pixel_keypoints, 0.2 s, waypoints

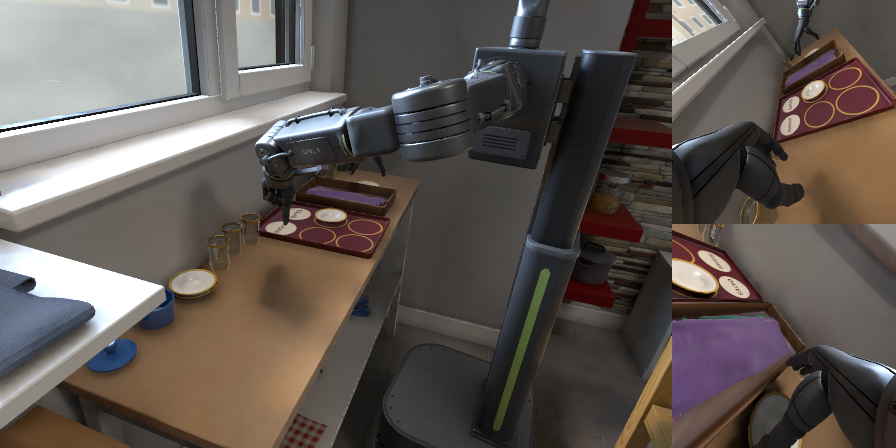R 108 -174 1406, -5 90 43, -100 -7 3, 81, tips 13 -17 100, 18 94 102, 4 96 102, -10 96 99, -24 93 82. L -110 -21 877, -5 90 43, 18 43 -88, 21, tips 13 -16 105, 13 -63 106, 5 -37 63, -8 -34 55, -18 -33 50. Base. Camera 514, 5 -90 -43

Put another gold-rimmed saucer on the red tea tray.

R533373521542426518518422523t499494497i500508494m500505497r500505496l500505496 L448404500449491497448477503t500500500i500500500m500500499l500500500 B500500500
